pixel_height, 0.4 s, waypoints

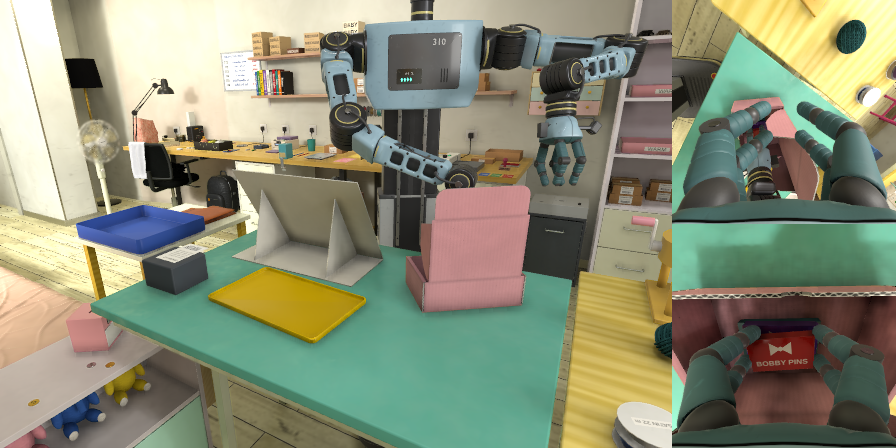R 278 434 917, 0 100 0, 100 0 8, 53, tips 19 -32 130, 19 37 131, -19 40 131, -19 -45 131. L 485 213 894, -2 97 -25, 8 -24 -97, 26, tips 18 21 131, 19 -21 131, -19 -21 131, -19 21 131. Base. Camera 493, -1 32 95, 100 3 0

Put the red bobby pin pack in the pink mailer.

R454270054500500500537t499478500i500515500m500513500r500492500 L558178280500500500499t500500500i500501500m500500500r500500500 B500500500
